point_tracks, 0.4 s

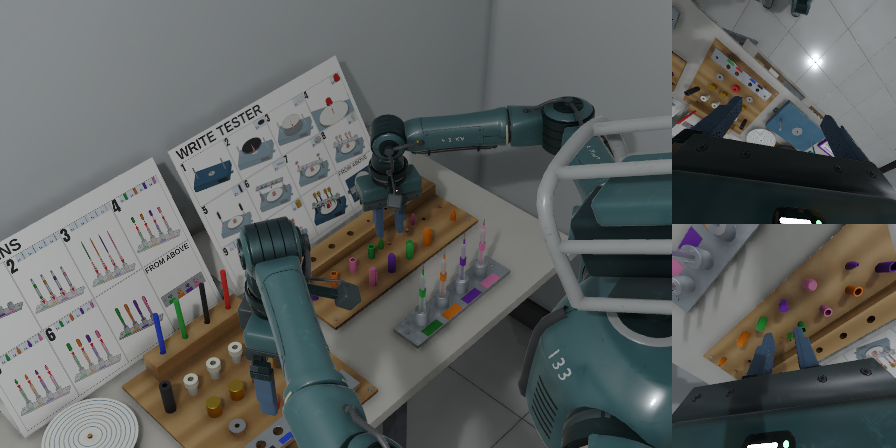R 99 6 1768, 5 75 66, -95 24 -20, 28. L -65 181 1194, 4 74 67, -27 65 -71, 110. Base. Camera 2134, -4 -74 -67
0: (387.6, 176.2, 1.689)
1: (400.3, 223.4, 1.773)
2: (376.1, 229.5, 1.763)
10: (275.8, 301.3, 1.114)
11: (266.7, 407.8, 1.149)
12: (299.1, 329.2, 1.240)
base: (0.000, 0.000, 0.000)

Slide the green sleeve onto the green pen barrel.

0: (369.4, 187.2, 1.718)
1: (382.4, 233.5, 1.802)
2: (357.9, 238.3, 1.794)
10: (275.5, 301.4, 1.114)
11: (266.4, 407.8, 1.148)
12: (298.8, 329.2, 1.240)
